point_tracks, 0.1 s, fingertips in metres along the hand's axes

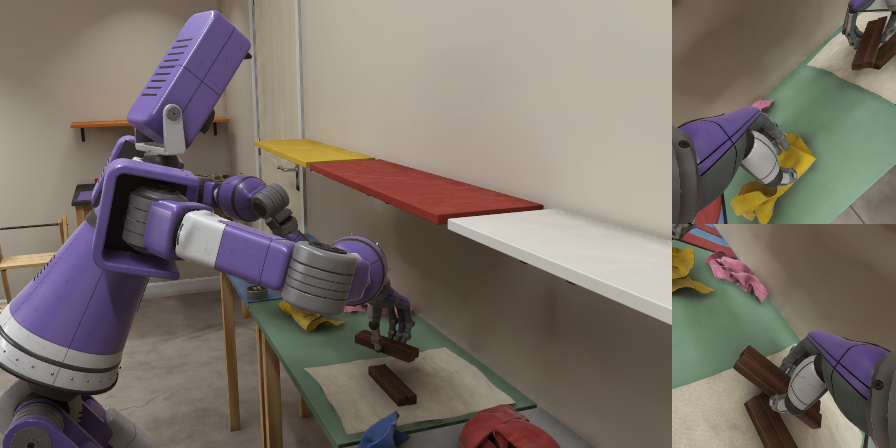R 105 243 1357, 3 97 22, 64 -19 75, 33, tips 16 20 124, 21 69 125, 4 67 125, -13 66 122. L -82 151 1598, -15 97 19, -98 -12 -18, 30, tips 15 -25 124, 21 -69 125, 4 -69 125, -13 -70 122. Base. Camera 605, -2 -98 -22
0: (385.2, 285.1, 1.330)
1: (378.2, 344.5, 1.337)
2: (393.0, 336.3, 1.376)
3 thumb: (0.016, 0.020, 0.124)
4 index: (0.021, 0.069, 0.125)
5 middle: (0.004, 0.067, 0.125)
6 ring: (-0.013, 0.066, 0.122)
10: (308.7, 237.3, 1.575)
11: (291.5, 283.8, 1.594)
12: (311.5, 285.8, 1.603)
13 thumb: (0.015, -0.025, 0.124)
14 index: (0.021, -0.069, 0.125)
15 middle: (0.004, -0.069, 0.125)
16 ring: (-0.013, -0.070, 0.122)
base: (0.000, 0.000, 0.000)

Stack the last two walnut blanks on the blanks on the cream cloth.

0: (386.8, 289.4, 1.308)
1: (380.8, 348.2, 1.322)
2: (393.8, 342.9, 1.346)
3 thumb: (0.015, 0.037, 0.120)
4 index: (0.021, 0.059, 0.123)
5 middle: (0.004, 0.062, 0.123)
6 ring: (-0.012, 0.063, 0.121)
10: (308.7, 237.3, 1.575)
11: (291.5, 283.7, 1.594)
12: (311.5, 285.8, 1.603)
